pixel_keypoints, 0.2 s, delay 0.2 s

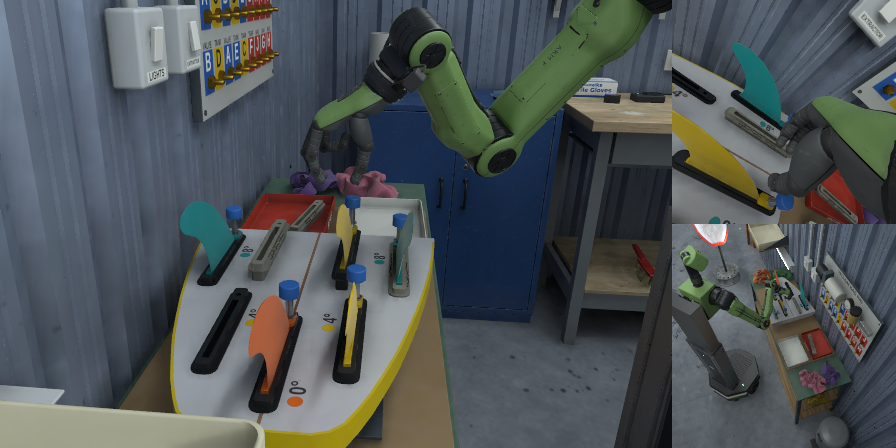R 3 -73 881, -2 90 44, -99 -8 12, 35, tips 15 22 124, 24 72 125, 6 71 125, -10 40 66. Base. Camera 485, 1 -93 -36

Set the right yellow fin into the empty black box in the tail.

R514354513531471509493469509t500500500m500500500r500500500 B500500500
